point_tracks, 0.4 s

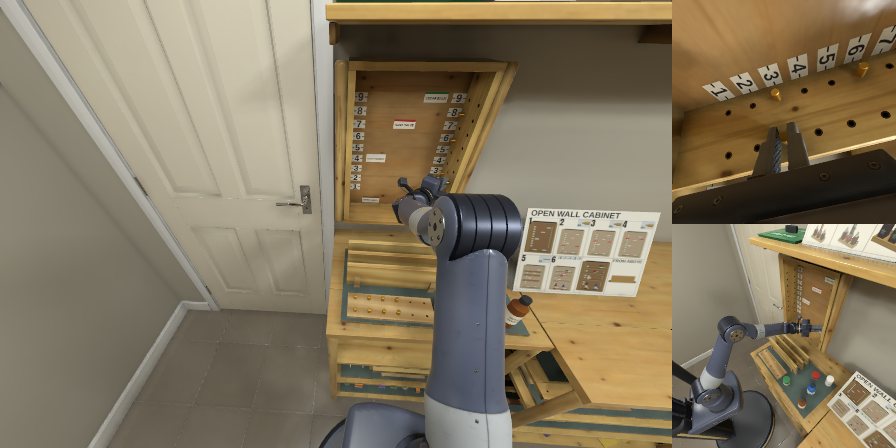R 369 -141 770, 73 -45 51, -1 -76 -65, 10. Base. Camera 1563, 0 -76 -65
0: (424.0, 195.3, 0.708)
1: (441.1, 185.7, 0.780)
2: (443.8, 177.9, 0.760)
base: (0.000, 0.000, 0.000)

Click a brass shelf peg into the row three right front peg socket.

0: (425.2, 195.2, 0.709)
1: (443.0, 184.4, 0.776)
2: (444.8, 179.3, 0.763)
base: (0.000, 0.000, -0.001)
